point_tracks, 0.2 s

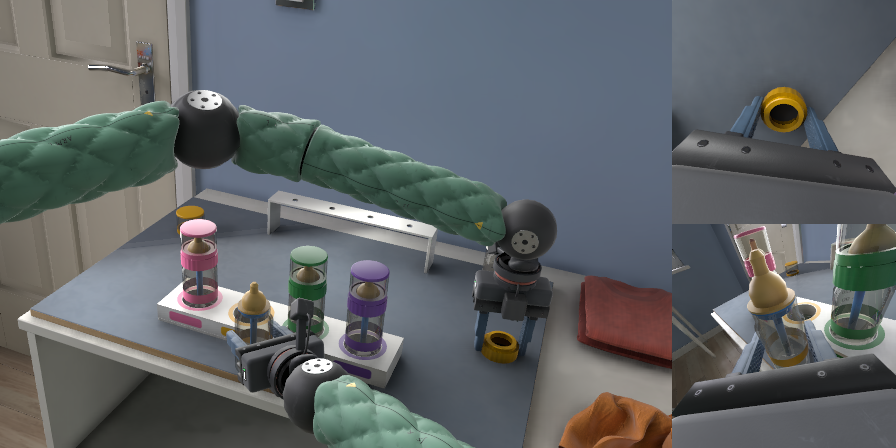R -121 162 990, -48 -22 85, 87 -16 46, 55. L 263 193 1080, -7 89 46, 99 11 -7, 57. Base. Camera 675, 6 -89 -45
0: (287.5, 366.2, 0.889)
1: (228.8, 339.7, 0.973)
2: (276.1, 327.5, 1.007)
10: (513.3, 279.7, 1.025)
11: (523.7, 346.1, 1.077)
12: (475.1, 340.4, 1.082)
base: (0.000, 0.000, 0.000)

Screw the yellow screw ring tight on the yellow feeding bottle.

0: (287.3, 366.0, 0.889)
1: (230.3, 339.1, 0.974)
2: (274.4, 327.7, 1.006)
10: (513.6, 274.6, 1.021)
11: (522.1, 341.3, 1.073)
12: (477.0, 336.1, 1.078)
